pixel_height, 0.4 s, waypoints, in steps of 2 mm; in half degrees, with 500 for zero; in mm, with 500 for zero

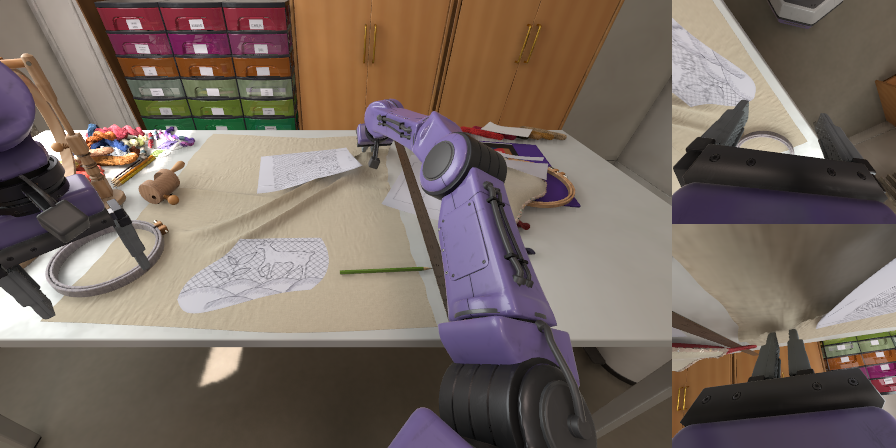R 98 404 855, -8 69 72, -99 0 -11, 16. L -297 290 244, 0 100 0, -71 0 -71, 94. Camera 1189, 0 64 77, 100 0 0

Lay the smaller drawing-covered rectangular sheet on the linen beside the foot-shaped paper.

R375138419479500498500 L093279450500500500500
